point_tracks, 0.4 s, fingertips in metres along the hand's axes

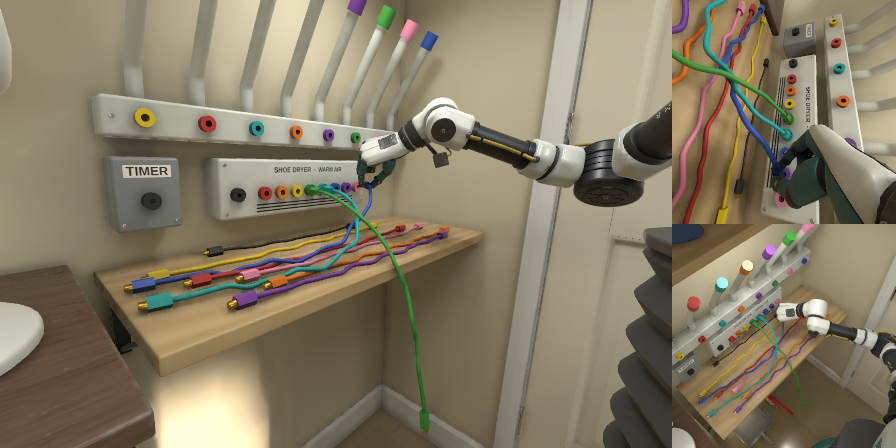R 74 -100 786, -23 58 78, -97 -5 -25, 5, tips 17 31 124, 16 55 126, 6 45 62, -10 43 56, -22 42 51. Base. Camera 979, 3 -98 -20
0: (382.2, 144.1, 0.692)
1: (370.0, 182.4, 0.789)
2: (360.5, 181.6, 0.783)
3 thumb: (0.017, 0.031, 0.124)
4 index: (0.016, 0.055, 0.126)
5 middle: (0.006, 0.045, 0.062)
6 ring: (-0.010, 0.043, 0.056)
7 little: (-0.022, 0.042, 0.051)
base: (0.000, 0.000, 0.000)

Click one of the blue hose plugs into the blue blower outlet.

0: (385.9, 143.2, 0.695)
1: (361.8, 181.2, 0.781)
2: (355.0, 180.3, 0.771)
3 thumb: (0.019, 0.065, 0.108)
4 index: (0.024, 0.020, 0.105)
5 middle: (0.006, 0.045, 0.063)
6 ring: (-0.011, 0.043, 0.056)
